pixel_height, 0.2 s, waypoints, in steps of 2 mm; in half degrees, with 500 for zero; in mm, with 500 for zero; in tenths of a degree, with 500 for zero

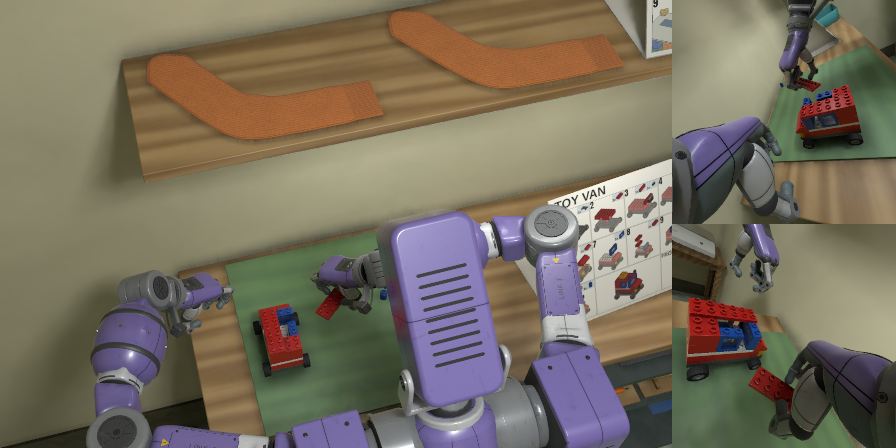R 1 1495 912, -1 100 2, -83 -2 56, 16, tips 18 25 107, 17 67 108, 6 44 64, -10 42 56. L -246 1469 853, 0 100 0, -70 0 -72, 25, tips 16 -19 107, 17 -75 107, 6 -43 74, -10 -40 65. Base. Camera 2361, 0 81 59, 100 0 0

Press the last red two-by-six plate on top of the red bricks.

R328300438499482500485t500505497i501492497m500500500r500500500 L208316446500500500501t500500500i500500500m500500499r500499499
